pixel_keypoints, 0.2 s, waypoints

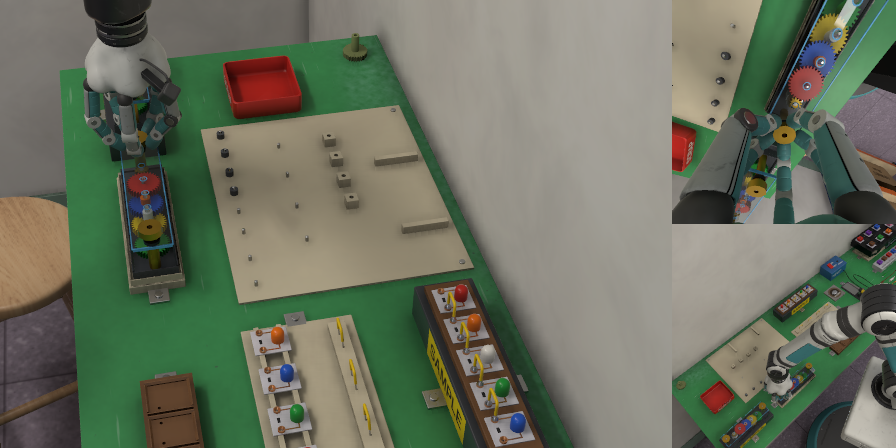R -253 -112 1363, -1 75 66, -96 -18 19, 23, tips 0 -19 146, 19 -7 147, 12 16 147, -11 16 147, -18 -6 147. Base. Camera 904, 1 -75 -66

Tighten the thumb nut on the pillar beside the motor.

R291247500308374498294360502t500510495i483507490m491488493r508488492l513504493 B500500500
